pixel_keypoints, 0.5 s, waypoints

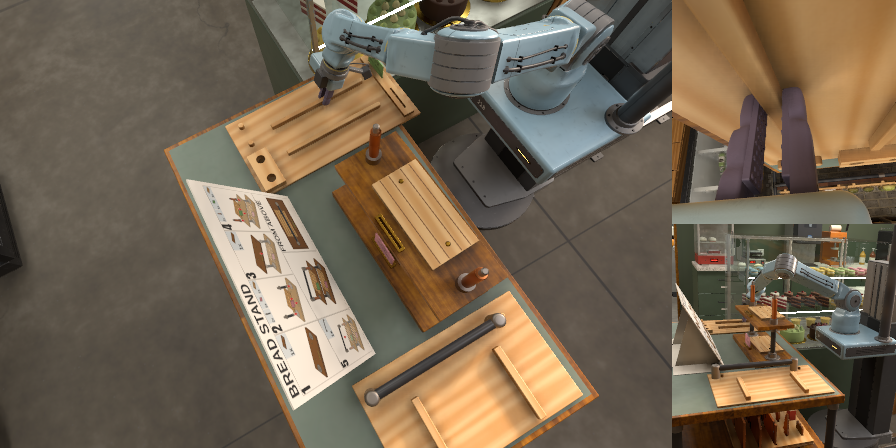R -28 -329 986, -24 46 85, 50 81 -30, 12. Base. Camera 853, -5 -32 -95

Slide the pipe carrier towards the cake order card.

R485268495473319493477327497 B500500500
